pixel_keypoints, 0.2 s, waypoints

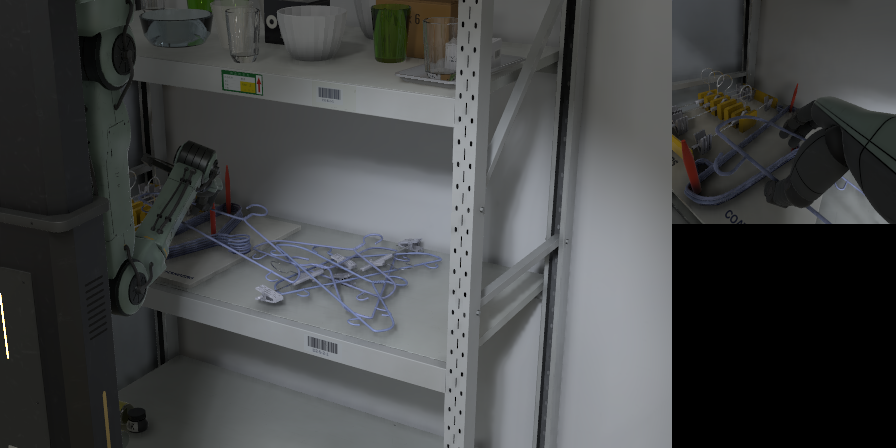R -333 -18 2316, -35 75 57, 31 -48 82, 68, tips 19 15 148, 31 105 149, 8 99 149, -13 52 67. Base. Camera 901, -1 -94 -35

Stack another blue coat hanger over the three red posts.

R360416493336491497352467492t503522498i499485500m500490499r500500500 B500500500
